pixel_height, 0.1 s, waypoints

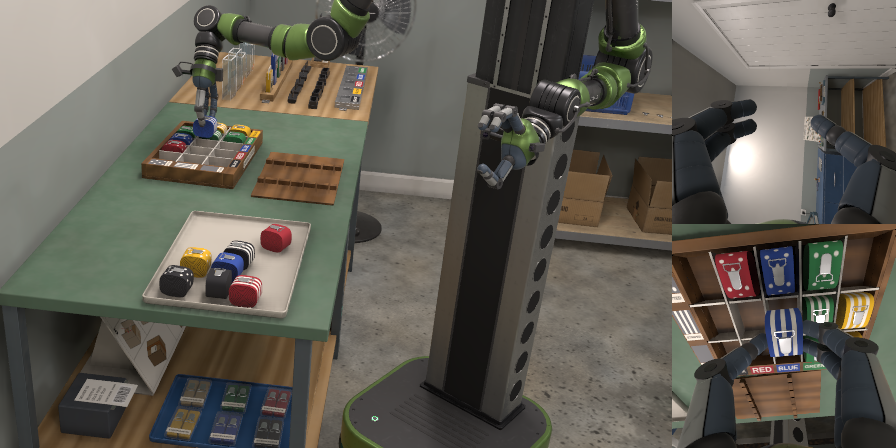R -287 734 2065, 0 100 1, 14 -1 99, 33, tips 0 -24 145, 12 26 146, -12 26 147. L 286 496 1336, -68 -16 -71, -3 98 -20, 55, tips 0 37 135, 12 -35 135, -12 -36 136. Base. Camera 845, 3 44 90, 100 -7 0

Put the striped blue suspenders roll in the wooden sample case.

R203125089500500500485t500510497i500492498m500491498 L483147349500500500499t500500500i500500500m500500500 B500500500
